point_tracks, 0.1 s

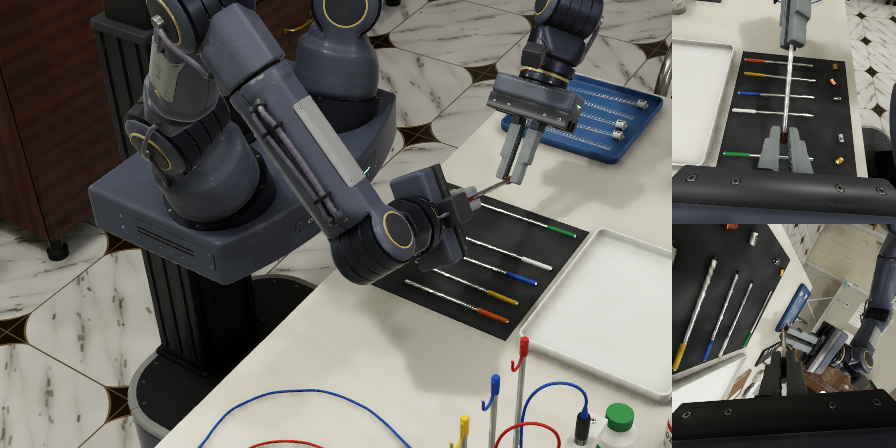R 161 -29 1273, 55 -23 80, -34 -94 -4, 5. L 229 -67 1366, -32 94 9, -82 -32 47, 9. Camera 896, -5 -78 -62
0: (419.1, 221.6, 1.176)
1: (470.1, 208.5, 1.273)
2: (463.3, 189.2, 1.272)
10: (540.8, 84.3, 1.355)
11: (500.0, 168.6, 1.372)
12: (520.1, 175.2, 1.359)

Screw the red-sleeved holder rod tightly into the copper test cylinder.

0: (419.3, 221.2, 1.176)
1: (468.9, 208.2, 1.274)
2: (465.2, 188.7, 1.271)
10: (540.8, 84.2, 1.355)
11: (503.2, 169.6, 1.370)
12: (517.0, 174.1, 1.361)
